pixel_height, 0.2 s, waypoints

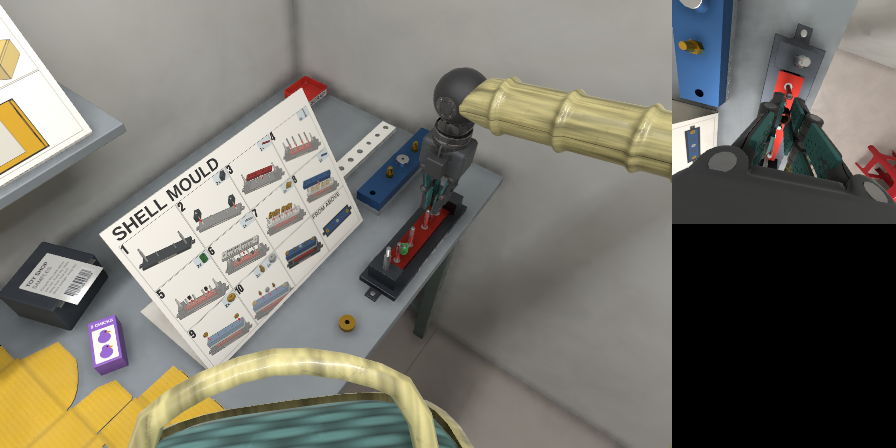R 194 685 621, -1 100 -1, 79 0 -61, 11. Camera 778, 0 78 63, 100 0 0

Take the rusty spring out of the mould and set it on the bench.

R435188123500500500498
